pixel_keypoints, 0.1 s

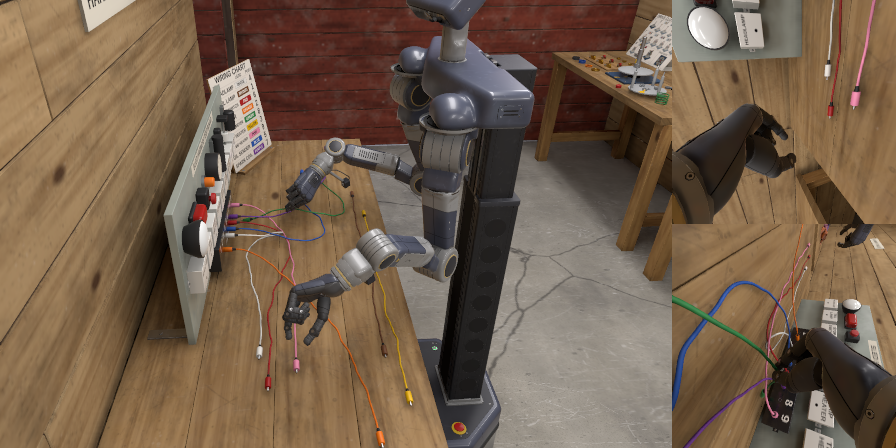R -153 -55 1710, -77 54 34, -1 53 -85, 0, tips 18 37 125, 22 50 126, 7 45 63, -10 43 56, -22 42 51. L -76 227 1092, -28 92 -27, 93 19 -31, 13, tips 15 -27 124, 15 -67 125, 7 -44 74, -10 -40 66, -21 -39 60. Base. Camera 1733, 0 -85 -52

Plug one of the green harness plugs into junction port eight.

R483426490455458489454461489t498515495i498487495m500500500r500500500l500500500 L479581500471669499454662501t501501501i500500500m500500499r500500499l500500500
